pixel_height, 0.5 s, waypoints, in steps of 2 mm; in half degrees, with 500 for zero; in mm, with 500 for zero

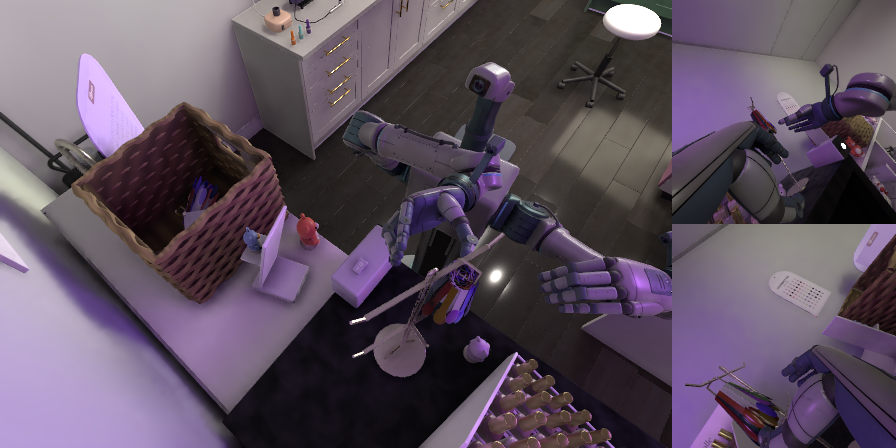R 103 451 221, -3 -26 -96, -99 -11 6, 72, tips 15 5 122, 21 91 122, 4 92 123, -13 91 120, -28 91 104. L 299 550 203, -77 63 7, 63 77 4, 50, tips 15 -15 122, 21 -80 123, 4 -80 123, -13 -81 119, -28 -82 106. Camera 2111, -5 86 50, 100 5 0

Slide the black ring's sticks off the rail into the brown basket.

R440293841502498498497t500501500i499499500m500498500r500499500l500499501 L555285780500500500501t500500500m500500500r500500501l500500500
